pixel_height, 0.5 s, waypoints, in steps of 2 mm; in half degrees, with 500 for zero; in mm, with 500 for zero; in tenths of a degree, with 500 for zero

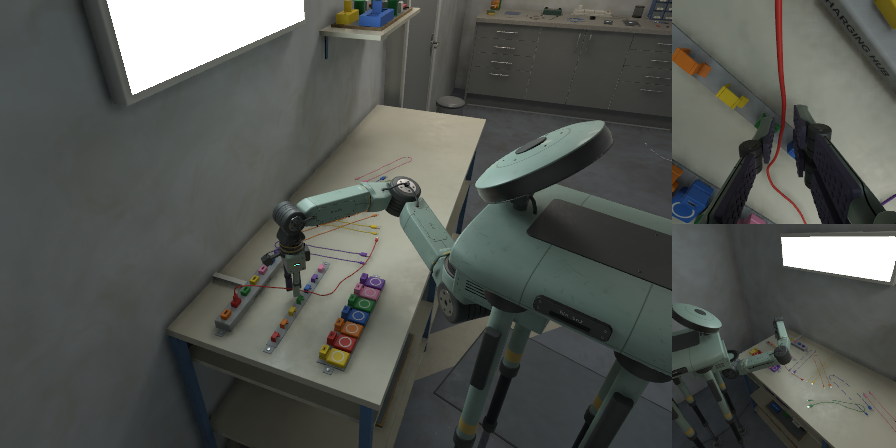R -127 905 971, 0 100 0, -35 0 94, 19. Base. Camera 1810, 0 57 82, 100 1 0

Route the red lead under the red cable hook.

R294287452500500500481 B500500500
